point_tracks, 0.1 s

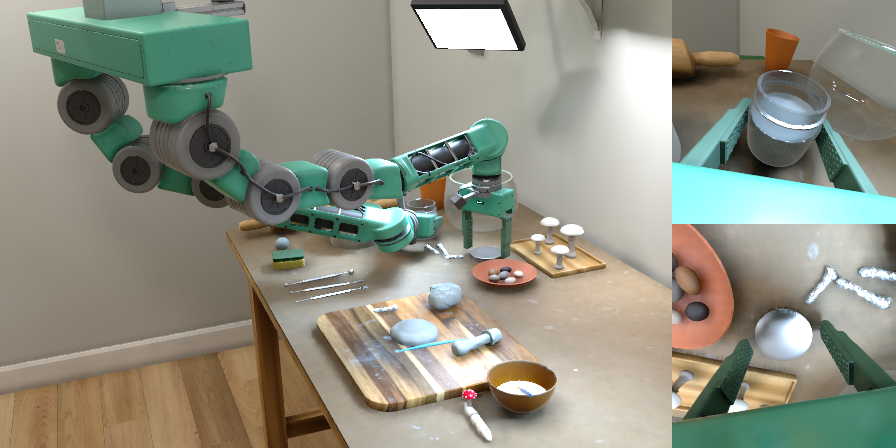R 331 53 1840, 6 94 34, -73 -19 66, 86. L 205 -10 1994, 37 -9 93, 93 7 -36, 77. Base. Camera 719, -6 -94 -34
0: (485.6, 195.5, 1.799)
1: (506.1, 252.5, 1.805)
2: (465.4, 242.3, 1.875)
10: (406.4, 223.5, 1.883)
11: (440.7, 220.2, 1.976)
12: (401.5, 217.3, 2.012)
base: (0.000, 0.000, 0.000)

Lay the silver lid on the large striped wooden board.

0: (485.6, 200.3, 1.803)
1: (506.2, 257.1, 1.810)
2: (465.6, 246.7, 1.879)
10: (406.5, 223.4, 1.883)
11: (438.8, 219.9, 1.978)
12: (403.5, 217.4, 2.010)
